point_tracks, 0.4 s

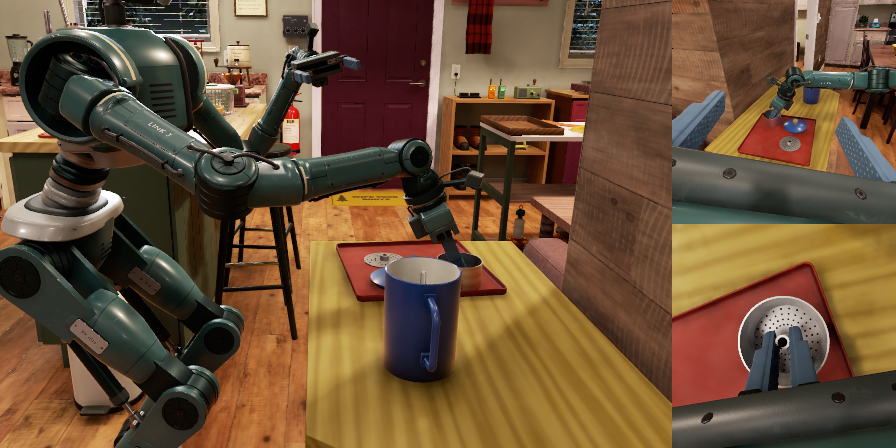R 211 70 993, 45 85 26, -1 30 -95, 12. L -9 -341 1286, 38 35 -86, -90 33 -27, 110. Base. Camera 399, 1 -95 -30
0: (429.1, 203.5, 0.962)
1: (455.3, 260.1, 1.008)
2: (458.8, 266.8, 0.978)
10: (312.3, 64.7, 1.389)
11: (304.3, 78.1, 1.268)
12: (357.0, 63.3, 1.304)
base: (0.000, 0.000, 0.000)

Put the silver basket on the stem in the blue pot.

0: (429.4, 198.2, 0.960)
1: (456.4, 256.5, 1.000)
2: (458.5, 260.7, 0.981)
